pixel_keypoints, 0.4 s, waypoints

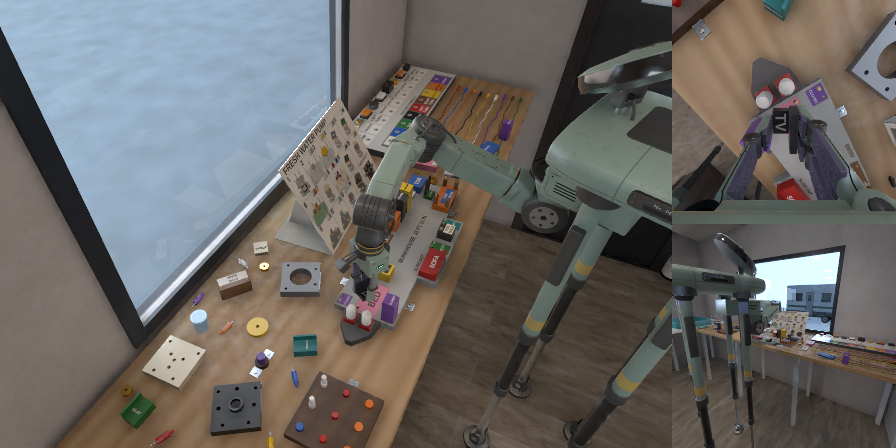R 72 156 1146, -1 73 68, -53 -58 62, 28. Base. Camera 1814, 0 -73 -69

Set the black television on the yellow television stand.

R550501571552556573539548560 B500500500
